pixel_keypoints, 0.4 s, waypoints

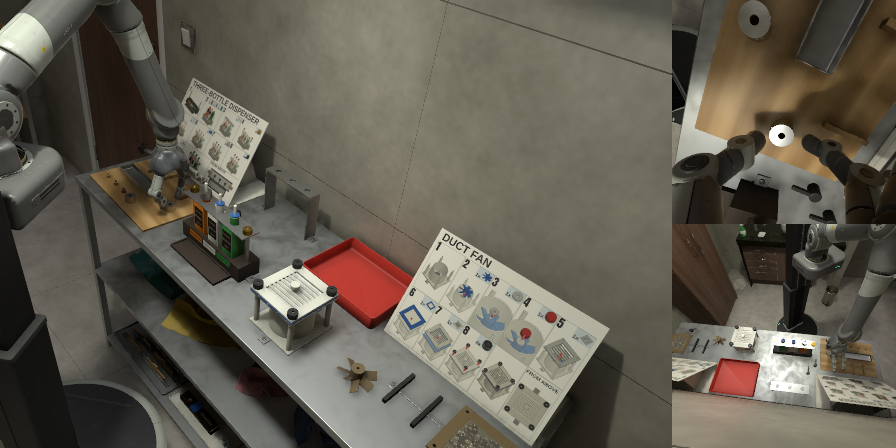R -507 -81 1618, -12 81 57, 43 -47 77, 43, tips 0 -34 176, 30 124 157, 0 32 178, -30 125 157. Base. Camera 978, 13 -81 -57

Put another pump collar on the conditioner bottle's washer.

R333416505327474503343459507t500500500i500499501m500500500r500499500 B500500500
